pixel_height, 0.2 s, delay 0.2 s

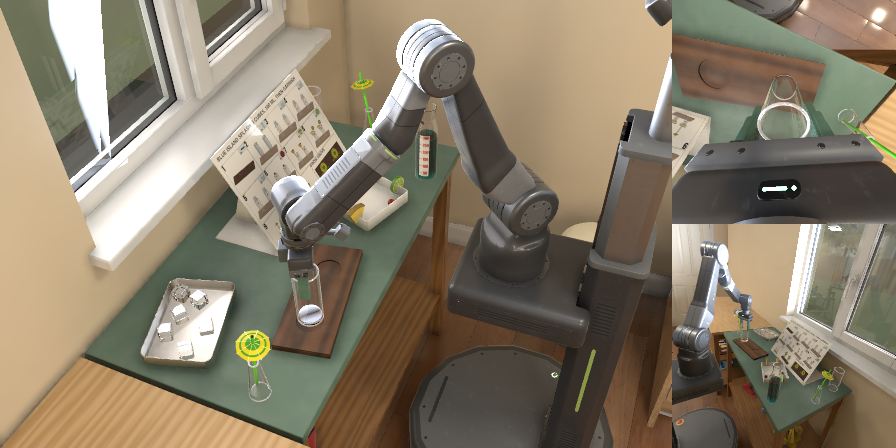R -130 1078 1014, 0 100 1, 2 1 -100, 58. Base. Camera 1220, -4 67 74, 100 6 0

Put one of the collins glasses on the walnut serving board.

R305286124500500500494 B500500500
